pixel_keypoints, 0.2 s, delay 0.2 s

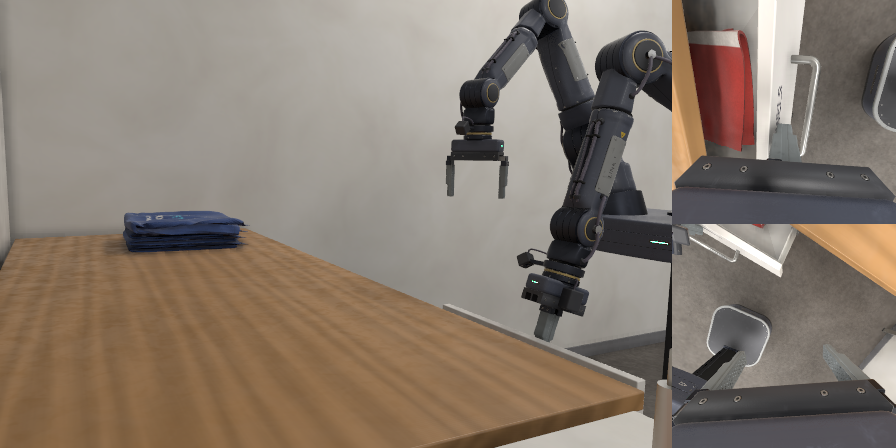R 324 -73 1343, -1 99 11, -85 -7 52, 110. L 362 218 1028, -30 95 -2, 85 27 45, 0. Base. Camera 1086, 1 -99 -12

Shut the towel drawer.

R639374500664453502612450499 L709589489690688485683684485
